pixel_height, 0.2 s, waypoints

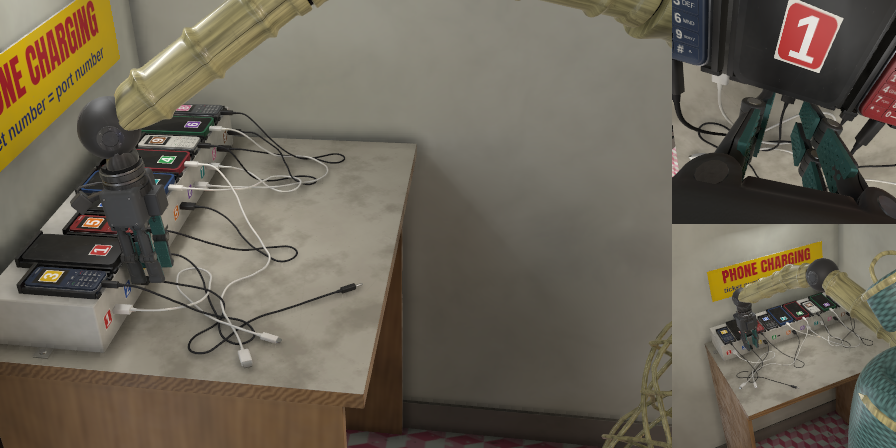R -313 730 1094, 10 100 0, 16 -1 99, 30. Base. Camera 802, -2 52 85, 100 4 0

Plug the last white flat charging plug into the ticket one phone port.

R149245105499482500500 B500500500
